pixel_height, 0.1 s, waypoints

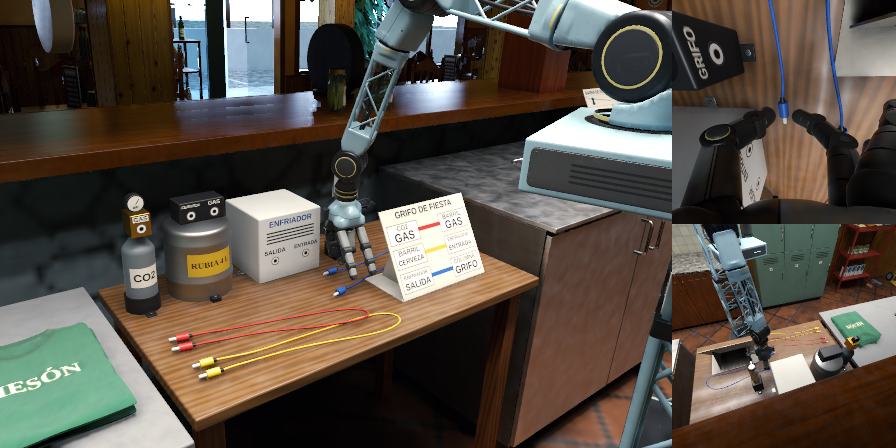R 26 652 1459, -8 99 12, 52 14 -84, 21, tips 0 -23 176, 30 125 157, 0 21 178, -30 125 157. Base. Camera 716, 1 36 93, 100 -3 0

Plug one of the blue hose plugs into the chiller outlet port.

R335259044497493504499t500500500i500500500m500500500r500499501 B501500500
